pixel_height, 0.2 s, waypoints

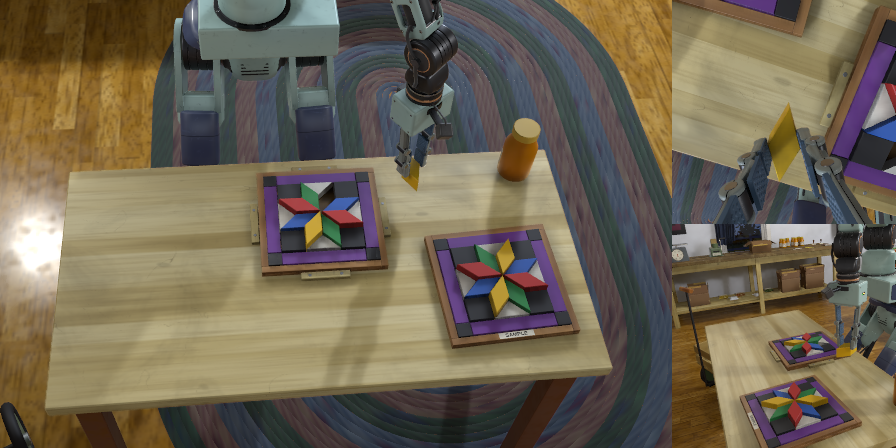R 200 1239 1035, 1 100 0, -78 0 -63, 31. Base. Camera 1334, 4 81 58, 100 -4 0

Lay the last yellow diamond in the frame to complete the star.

R386162099501517501494 B500500500
